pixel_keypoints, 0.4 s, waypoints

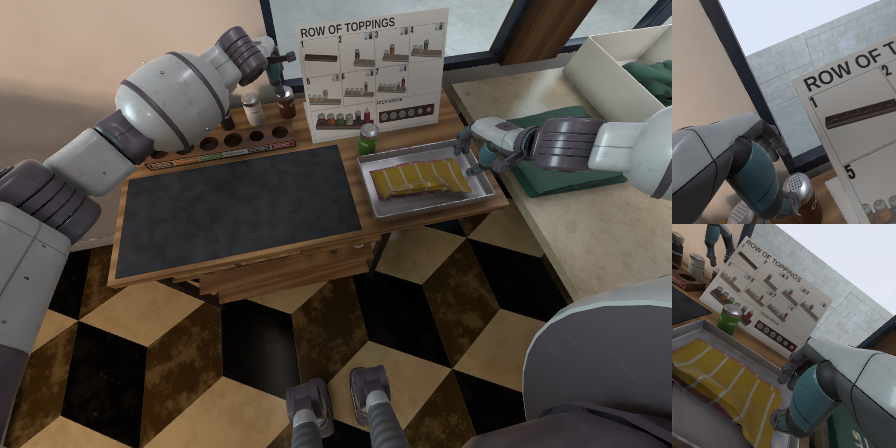R 342 -168 705, -2 31 95, -22 -93 30, 42, tips 22 27 153, 33 89 154, 9 89 154. L -171 -430 801, 14 15 98, 22 96 -18, 63, tips 21 -16 153, 33 -100 154, 9 -100 154. Base. Camera 1421, 0 -44 -90

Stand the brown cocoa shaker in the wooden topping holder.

R656358500t500500500m500500500 L432257554449318546444284546t500500500i500500500 B500500500
